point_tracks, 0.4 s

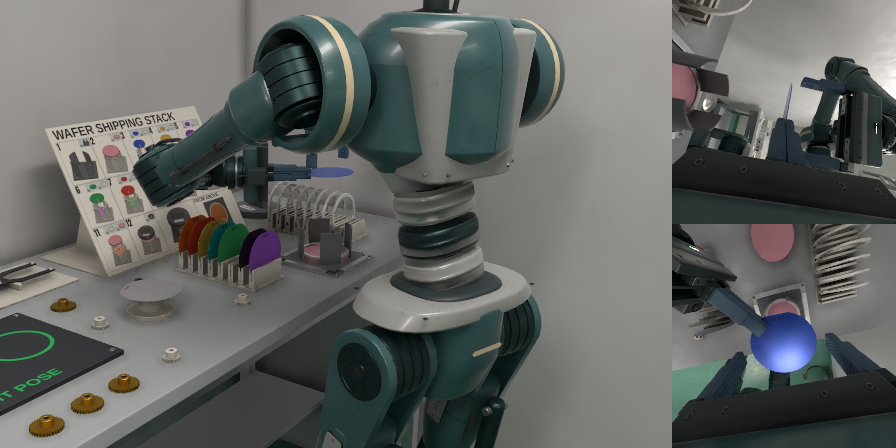R -16 -133 1539, -2 96 28, 51 -23 83, 110. L -61 -101 1540, 100 1 8, 3 -96 -29, 0. Base. Camera 533, 4 -96 -29
0: (328.4, 94.9, 1.505)
1: (309.4, 161.3, 1.485)
2: (343.6, 150.7, 1.593)
10: (243.1, 171.2, 1.531)
11: (304.1, 166.9, 1.537)
12: (304.0, 176.8, 1.543)
base: (0.000, 0.000, 0.000)

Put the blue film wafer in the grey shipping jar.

0: (328.2, 95.4, 1.505)
1: (309.2, 161.8, 1.485)
2: (343.4, 151.2, 1.592)
10: (243.5, 171.0, 1.532)
11: (304.5, 166.7, 1.539)
12: (304.3, 176.6, 1.545)
